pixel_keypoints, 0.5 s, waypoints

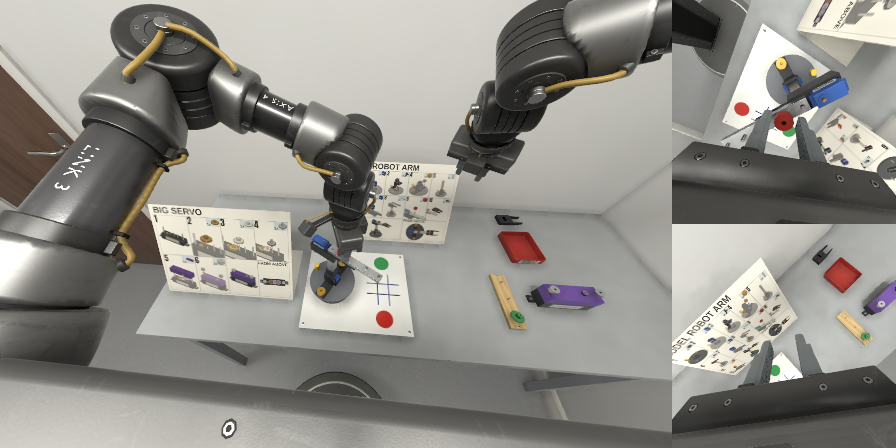R 310 -120 519, 29 24 93, 81 45 -37, 32. L 16 64 553, -3 62 78, -22 -77 60, 34. Base. Head 5 50. Camera 727, 0 -64 -77

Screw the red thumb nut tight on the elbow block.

R649376500620415500643428500 L509491501503533481507541521 B500500500
